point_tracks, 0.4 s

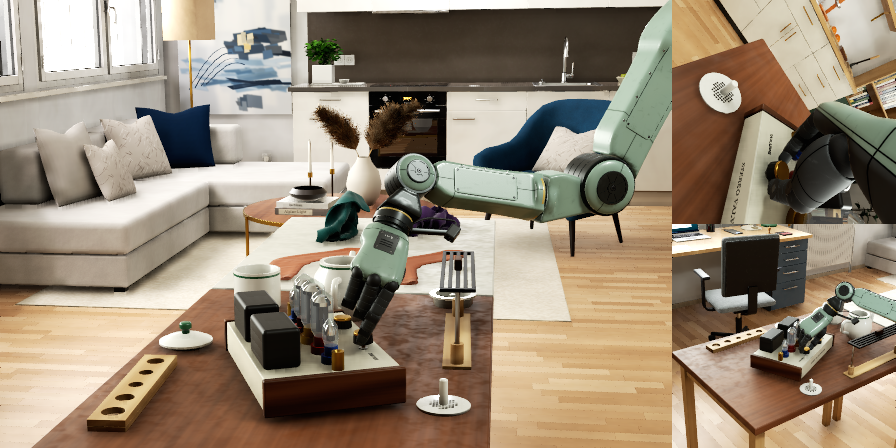R 46 167 1614, -33 92 22, -15 18 -97, 13, tips 19 34 148, 20 78 150, 8 54 76, -14 52 67. Base. Camera 548, -1 -98 -18
0: (390.1, 259.6, 1.587)
1: (365.4, 326.0, 1.630)
2: (362.9, 331.9, 1.599)
3: (0.019, 0.034, 0.148)
4: (0.020, 0.078, 0.150)
5: (0.008, 0.054, 0.076)
6: (-0.014, 0.052, 0.067)
base: (0.000, 0.000, 0.000)

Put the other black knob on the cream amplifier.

0: (390.2, 264.6, 1.589)
1: (364.9, 332.0, 1.626)
2: (363.4, 335.6, 1.606)
3: (0.021, 0.045, 0.146)
4: (0.022, 0.068, 0.148)
